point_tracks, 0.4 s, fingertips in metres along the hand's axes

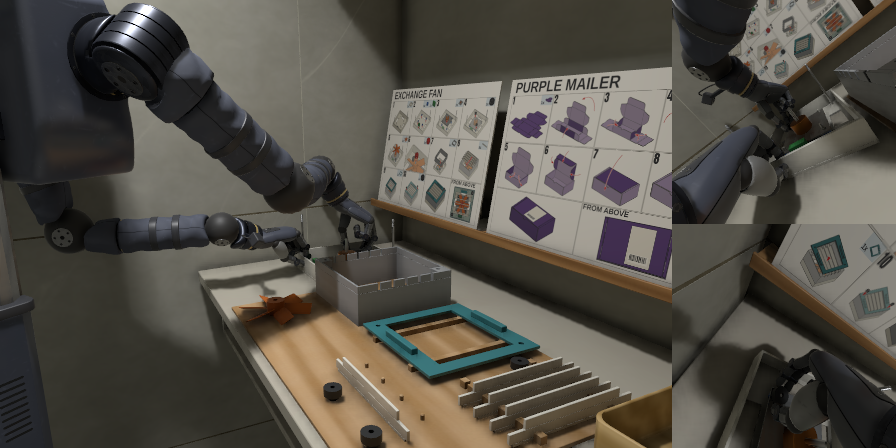R 49 61 1322, -6 98 20, 97 1 23, 23, tips 14 27 124, 24 66 125, 6 65 125, -10 40 62, -21 39 56. L -83 98 1250, 44 77 46, -67 62 -39, 0, tips 13 -51 119, 16 -62 124, 7 -45 63, -10 -43 56, -22 -42 51. Base. Camera 1189, -3 -98 -22
0: (357.4, 200.5, 1.298)
1: (346.1, 247.1, 1.317)
2: (362.4, 247.1, 1.327)
3 thumb: (0.014, 0.027, 0.124)
4 index: (0.024, 0.066, 0.125)
5 middle: (0.006, 0.065, 0.125)
6 ring: (-0.010, 0.040, 0.062)
7 little: (-0.021, 0.039, 0.056)
10: (275.9, 225.4, 1.195)
11: (297.6, 266.5, 1.246)
12: (303.4, 261.0, 1.254)
13 thumb: (0.013, -0.051, 0.119)
14 index: (0.016, -0.062, 0.124)
15 middle: (0.007, -0.045, 0.063)
16 ring: (-0.010, -0.043, 0.056)
17 little: (-0.022, -0.042, 0.051)
base: (0.000, 0.000, 0.000)

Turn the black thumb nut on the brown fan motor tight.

0: (355.4, 200.4, 1.306)
1: (350.7, 249.0, 1.303)
2: (358.6, 246.1, 1.343)
3 thumb: (0.014, 0.026, 0.124)
4 index: (0.024, 0.067, 0.125)
5 middle: (0.006, 0.067, 0.125)
6 ring: (-0.010, 0.040, 0.064)
7 little: (-0.021, 0.039, 0.058)
10: (277.1, 229.0, 1.198)
11: (297.9, 270.2, 1.250)
12: (303.8, 264.8, 1.258)
13 thumb: (0.026, -0.080, 0.099)
14 index: (0.031, -0.008, 0.083)
16 ring: (-0.010, -0.043, 0.055)
